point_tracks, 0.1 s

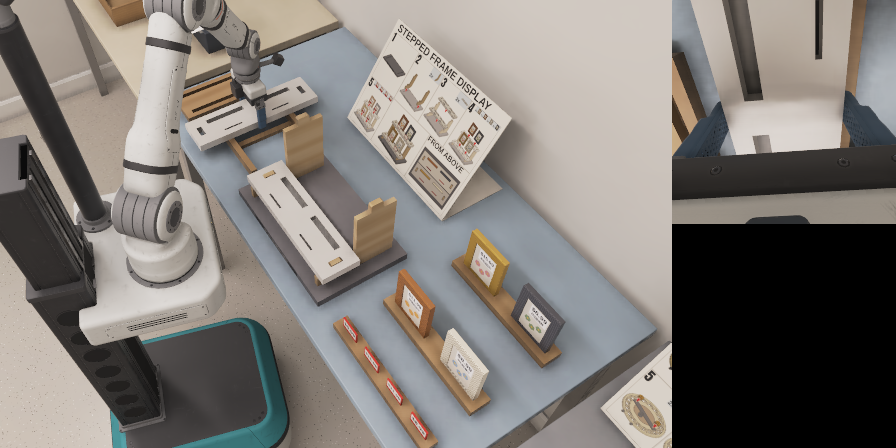R -223 -301 1747, 1 60 80, 53 67 -51, 96. Base. Camera 1252, 0 -60 -80
0: (246.7, 75.9, 1.651)
1: (242.0, 98.5, 1.777)
2: (262.1, 123.8, 1.717)
base: (0.000, 0.000, 0.000)

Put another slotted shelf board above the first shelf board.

0: (246.7, 75.6, 1.650)
1: (243.3, 99.9, 1.772)
2: (260.6, 121.7, 1.721)
